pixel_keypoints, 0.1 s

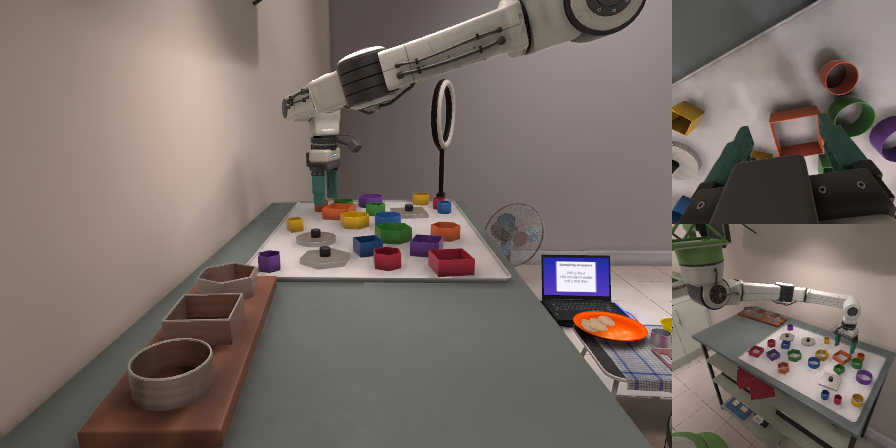R -25 -70 1217, 2 97 24, 34 -24 91, 83. Base. Camera 289, -3 -97 -25

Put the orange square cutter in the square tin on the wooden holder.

R497389503492464506504454500 B500500500
